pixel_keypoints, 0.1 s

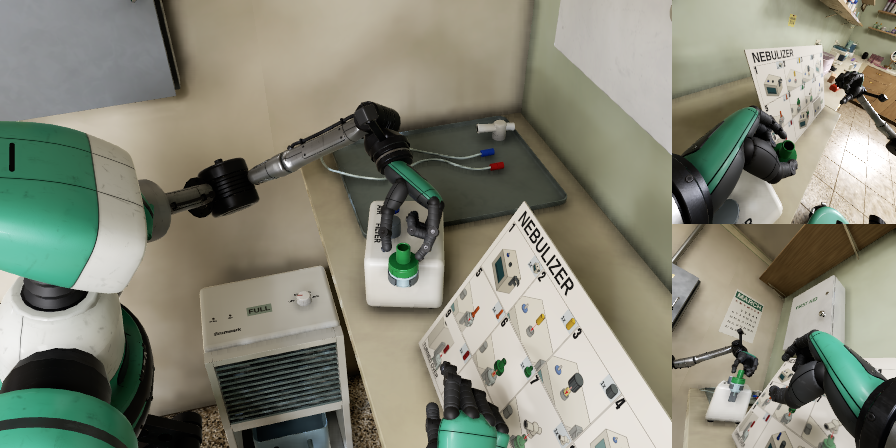R 123 198 809, -5 -41 91, 21 -89 -39, 29, tips 15 17 124, 15 77 125, 6 44 74, -10 40 66, -21 39 60. L 103 36 1037, -28 95 -12, -90 -22 37, 23, tips 15 -20 124, 15 -73 126, 7 -44 74, -10 -40 66, -22 -39 59. Base. Camera 867, -7 -77 -64

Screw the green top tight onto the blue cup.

R624855500597770499607725501t500500500i500500500m500500501r500501500l500500500 L576419505554531497578535503t500500500i500500499m500500500r500500500l500500500 B500500500
